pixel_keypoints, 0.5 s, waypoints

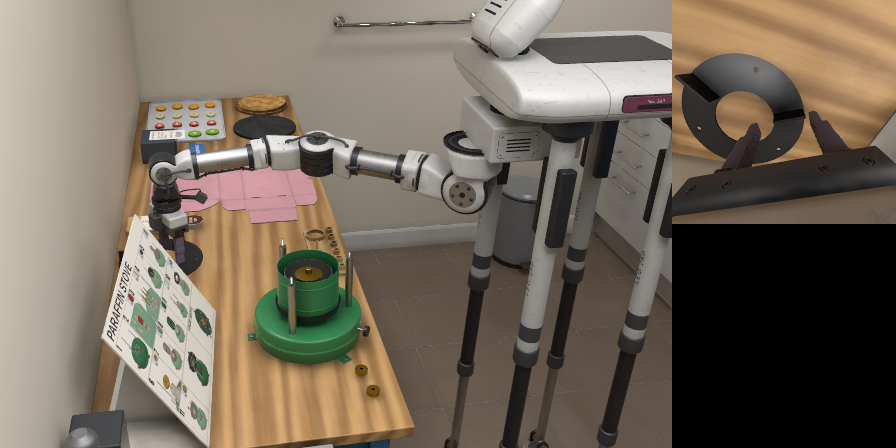R -403 68 1791, -1 88 48, 62 38 -69, 68. Base. Camera 1768, 1 -88 -48

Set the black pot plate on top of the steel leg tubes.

R334501507331553507346576507 B500500500
